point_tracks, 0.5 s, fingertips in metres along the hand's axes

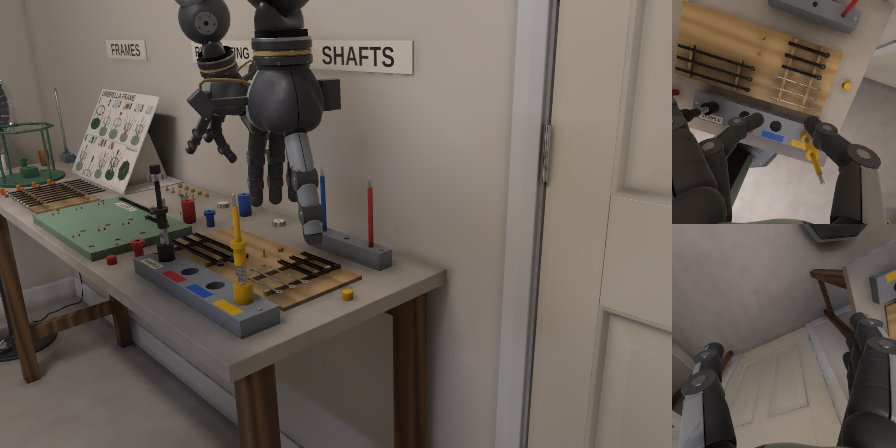R -47 -18 663, 4 95 32, -33 -29 90, 126, tips 0 -75 145, 23 74 147, 0 74 147, -23 74 147. L -157 -116 1054, 17 83 54, 82 18 -54, 42, tips 0 31 145, 23 -102 129, 0 -29 147, -23 -103 129. Base. Camera 465, -4 -95 -32
0: (284.0, 92.7, 0.625)
1: (311.1, 226.4, 0.597)
2: (274.2, 190.1, 0.728)
3 thumb: (0.000, -0.075, 0.145)
4 index: (0.023, 0.074, 0.147)
5 middle: (0.000, 0.074, 0.147)
6 ring: (-0.023, 0.074, 0.147)
10: (223.7, 88.2, 0.989)
11: (256.3, 157.0, 1.037)
12: (229.3, 152.5, 1.070)
13 thumb: (0.000, 0.031, 0.145)
14 index: (0.023, -0.102, 0.129)
15 middle: (0.000, -0.029, 0.147)
16 ring: (-0.023, -0.103, 0.129)
base: (0.000, 0.000, 0.000)

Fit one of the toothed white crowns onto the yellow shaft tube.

0: (283.6, 93.0, 0.624)
1: (310.9, 227.0, 0.596)
2: (274.0, 190.5, 0.727)
10: (238.5, 95.2, 1.108)
11: (267.9, 155.2, 1.161)
12: (241.4, 151.9, 1.190)
14 index: (0.023, -0.102, 0.130)
15 middle: (0.000, -0.028, 0.147)
16 ring: (-0.023, -0.102, 0.130)
